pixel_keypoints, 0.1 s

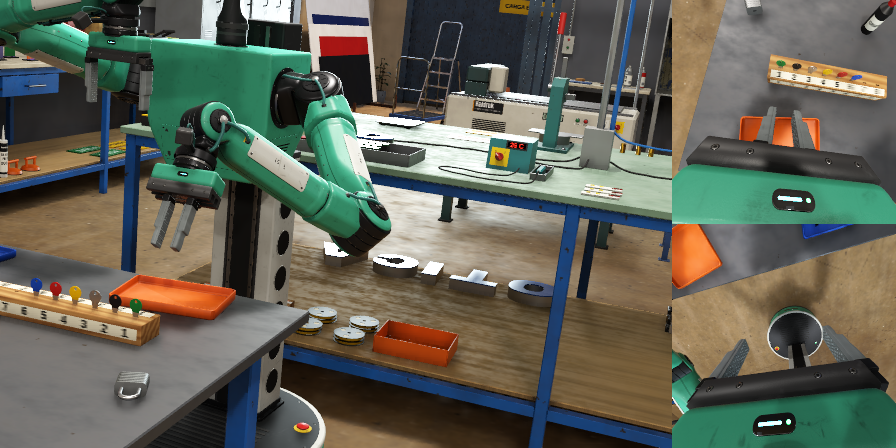R -411 -233 1671, -10 97 24, -91 -18 38, 110. L -265 27 1396, -25 91 -33, -94 -16 29, 23. Camera 499, 9 -97 -24

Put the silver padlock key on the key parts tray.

R285217500311320500255307500 L325432479288531478313538478
